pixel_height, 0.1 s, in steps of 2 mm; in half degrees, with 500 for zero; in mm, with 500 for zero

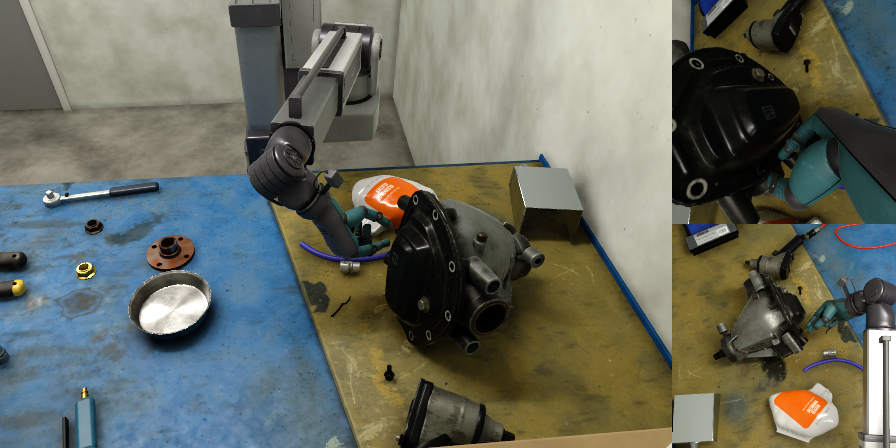R 87 643 659, 83 33 44, 4 77 -64, 6, tips 15 30 122, 16 65 122, 6 36 87, -9 31 78, -18 32 70. Camera 1703, 0 69 73, 100 0 0

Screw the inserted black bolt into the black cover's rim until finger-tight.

R380232531483491500499t500500500i499501500m500499500r500500499l500500501
